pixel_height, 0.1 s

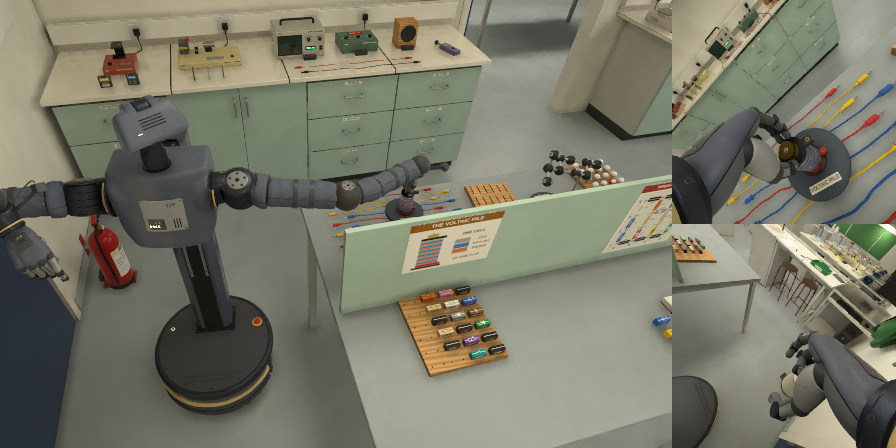R -656 879 714, 15 98 14, 67 0 -75, 40, tips 15 9 116, 15 85 117, 7 43 74, -10 40 66, -22 39 59. L 319 1112 1340, 0 100 0, 12 0 -99, 35, tips 16 -22 124, 24 -71 125, 7 -72 126, -10 -40 66, -21 -40 59. Base. Camera 1238, 2 70 71, 100 -3 0

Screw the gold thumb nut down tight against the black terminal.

R060269359500500500501t500500500i500500500m500501500r500500500l500500500 L408188127500500500498t499498500i500503500m499503500r500500500l500500500 B500500500
